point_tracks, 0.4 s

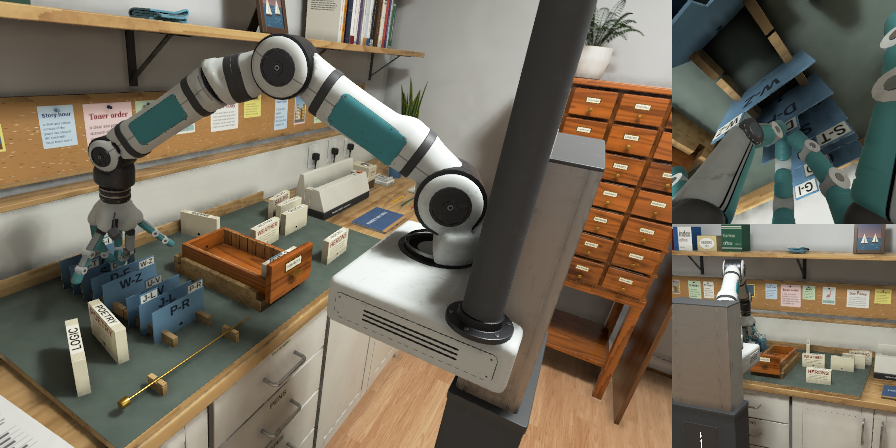R -494 77 956, -19 88 43, -84 -37 40, 4, tips 0 -9 147, 112 -36 129, 7 8 148, -7 8 147, -113 -36 129. Base. Camera 1410, 10 -92 -39
0: (115.0, 209.7, 0.904)
1: (120.2, 259.3, 0.951)
2: (113.6, 255.1, 0.961)
3: (0.000, -0.009, 0.147)
4: (0.112, -0.036, 0.129)
5: (0.007, 0.008, 0.148)
6: (-0.007, 0.008, 0.147)
7: (-0.113, -0.036, 0.129)
base: (0.000, 0.000, 0.000)

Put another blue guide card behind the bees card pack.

0: (115.5, 211.1, 0.906)
1: (120.7, 260.6, 0.953)
2: (114.0, 256.3, 0.962)
3: (0.000, 0.014, 0.131)
4: (0.109, -0.035, 0.132)
5: (-0.008, -0.012, 0.131)
6: (0.007, -0.010, 0.132)
7: (-0.109, -0.035, 0.133)
